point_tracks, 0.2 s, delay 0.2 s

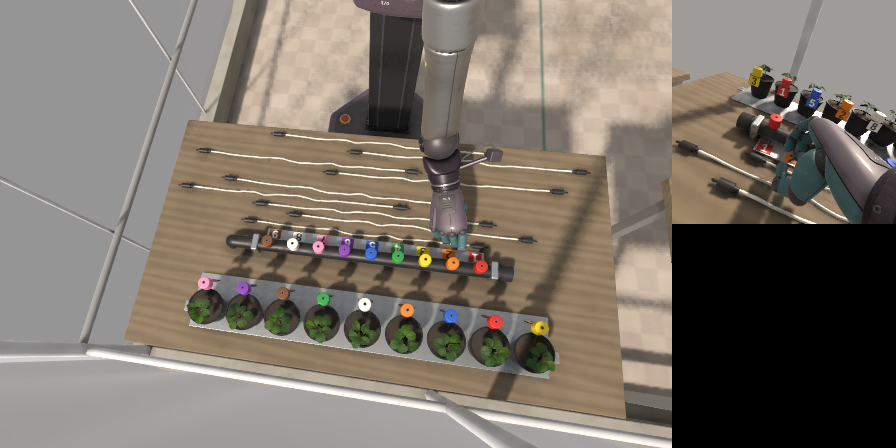R 290 31 885, 41 51 76, -15 86 -49, 8, tips 17 30 107, 18 64 108, 6 43 75, -10 40 66, -21 40 60. Base. Camera 909, -7 -31 -95
0: (452.6, 208.3, 0.794)
1: (462.0, 231.0, 0.892)
2: (462.1, 241.9, 0.878)
3: (0.017, 0.030, 0.107)
4: (0.018, 0.064, 0.108)
5: (0.006, 0.043, 0.075)
6: (-0.010, 0.040, 0.066)
7: (-0.021, 0.040, 0.060)
base: (0.000, 0.000, 0.000)

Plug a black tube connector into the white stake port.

0: (467.3, 214.5, 0.814)
1: (474.9, 238.1, 0.910)
2: (475.5, 249.0, 0.894)
4: (0.018, 0.065, 0.108)
5: (0.006, 0.044, 0.075)
7: (-0.021, 0.039, 0.060)
